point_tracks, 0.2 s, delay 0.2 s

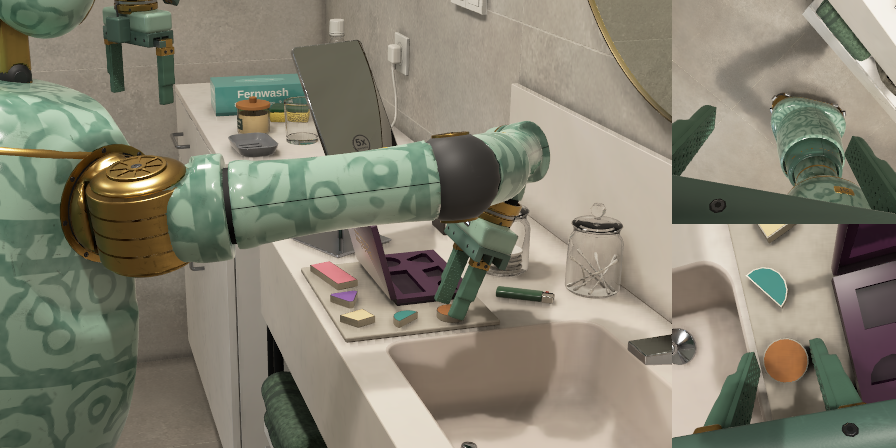R 151 101 1434, -36 91 22, -24 -32 92, 44. L -293 -202 1656, 0 94 33, 73 23 -65, 110. Base. Camera 603, 0 -94 -33
0: (486.5, 216.9, 1.407)
1: (459.1, 310.0, 1.404)
2: (442.6, 291.4, 1.463)
10: (135.3, 8.5, 1.617)
11: (167.3, 95.4, 1.614)
12: (114.5, 82.6, 1.699)
base: (0.000, 0.000, 0.000)

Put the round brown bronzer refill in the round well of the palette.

0: (485.4, 212.9, 1.405)
1: (457.1, 304.7, 1.408)
2: (443.4, 289.2, 1.456)
10: (135.3, 8.6, 1.617)
11: (167.3, 95.5, 1.614)
12: (114.6, 82.6, 1.699)
